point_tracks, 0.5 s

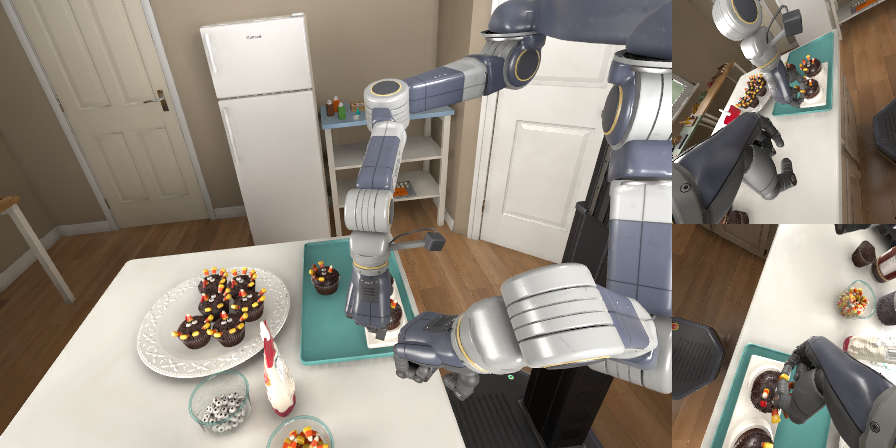R 89 178 691, 21 48 85, -18 87 -45, 0, tips 18 35 106, 19 53 108, 7 44 67, -10 41 60, -22 40 54. L 130 201 475, 9 85 52, 62 36 -70, 9, tips 18 -30 106, 18 -65 108, 7 -43 74, -10 -40 66, -22 -39 59. Base. Camera 575, -10 -85 -52
0: (375.1, 297.8, 0.589)
1: (383.0, 312.1, 0.696)
2: (381.7, 322.6, 0.687)
3: (0.018, 0.035, 0.106)
4: (0.019, 0.053, 0.108)
5: (0.007, 0.044, 0.067)
6: (-0.010, 0.041, 0.060)
7: (-0.022, 0.040, 0.054)
10: (440.8, 310.3, 0.413)
11: (444.5, 385.1, 0.465)
12: (426.4, 370.5, 0.485)
13: (0.018, -0.030, 0.106)
14: (0.018, -0.065, 0.108)
15: (0.007, -0.043, 0.074)
16: (-0.010, -0.040, 0.066)
17: (-0.022, -0.039, 0.059)
base: (0.000, 0.000, 0.000)

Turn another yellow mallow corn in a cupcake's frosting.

0: (375.0, 298.3, 0.590)
1: (382.9, 312.5, 0.697)
2: (381.6, 323.0, 0.688)
3: (0.020, 0.040, 0.104)
4: (0.020, 0.050, 0.106)
5: (0.007, 0.044, 0.065)
6: (-0.010, 0.043, 0.057)
7: (-0.022, 0.041, 0.053)
10: (440.8, 310.2, 0.413)
11: (444.6, 385.0, 0.465)
12: (426.4, 370.3, 0.485)
14: (0.017, -0.064, 0.108)
17: (-0.021, -0.039, 0.059)
